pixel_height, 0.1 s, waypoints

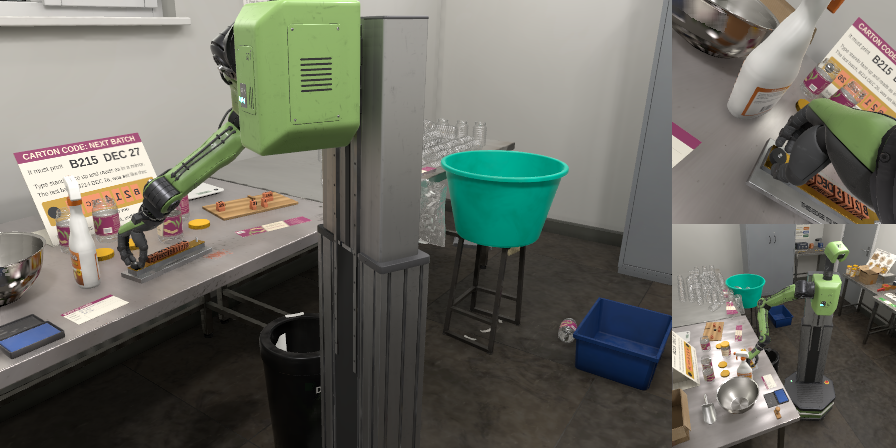R -520 566 1336, -4 100 3, -86 -5 51, 24, tips 15 26 124, 24 66 126, 6 65 125, -10 43 56. Base. Camera 614, 0 33 94, 100 1 0

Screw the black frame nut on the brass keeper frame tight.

R135260047502426496499t500501500i500501500m500501501r500499506 B500500500
